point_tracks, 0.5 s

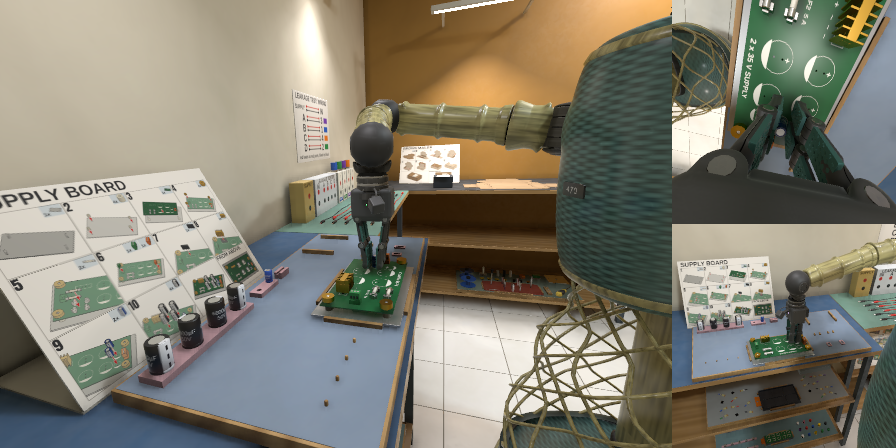R 81 70 666, 5 97 24, -95 -3 31, 15. Base. Camera 300, -5 -97 -24
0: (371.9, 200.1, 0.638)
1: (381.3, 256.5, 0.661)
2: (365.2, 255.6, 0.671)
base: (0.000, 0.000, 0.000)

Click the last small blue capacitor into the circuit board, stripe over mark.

0: (371.9, 195.9, 0.635)
1: (384.9, 252.9, 0.656)
2: (361.7, 251.6, 0.671)
